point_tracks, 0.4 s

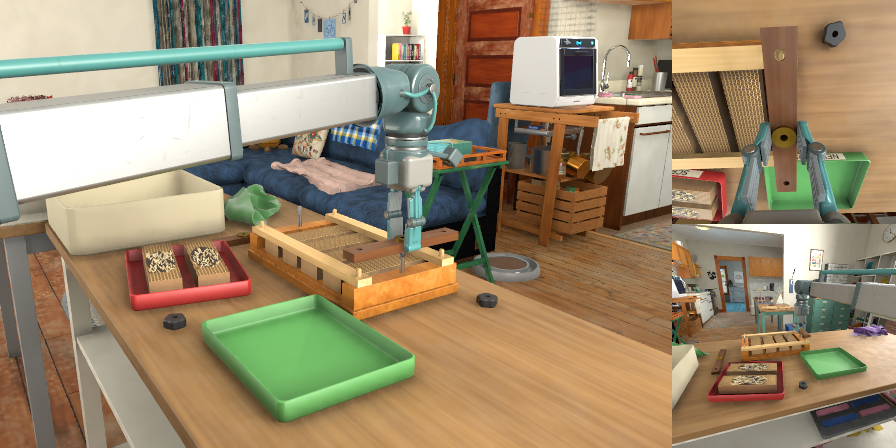R 105 22 918, 0 96 27, 55 22 -80, 29. Camera 1179, 0 -96 -27
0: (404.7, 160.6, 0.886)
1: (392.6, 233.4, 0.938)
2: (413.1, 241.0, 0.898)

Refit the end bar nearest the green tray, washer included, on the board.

0: (404.5, 168.6, 0.889)
1: (393.6, 241.1, 0.939)
2: (411.6, 248.1, 0.904)
